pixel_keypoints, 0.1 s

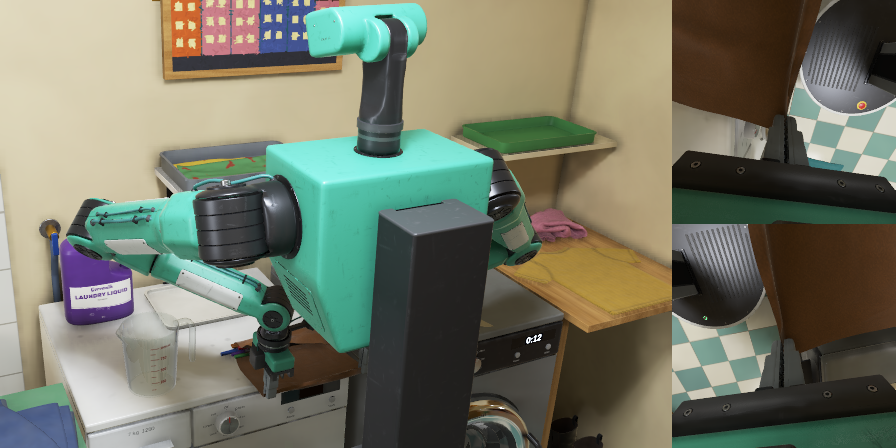R 64 316 1785, -11 89 45, -47 -44 76, 2. L -138 349 1681, -10 88 47, 46 46 -76, 2. Base. Camera 991, 5 -93 -38

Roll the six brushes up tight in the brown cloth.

R534640499531713498524702501 L437675500436750499431737502
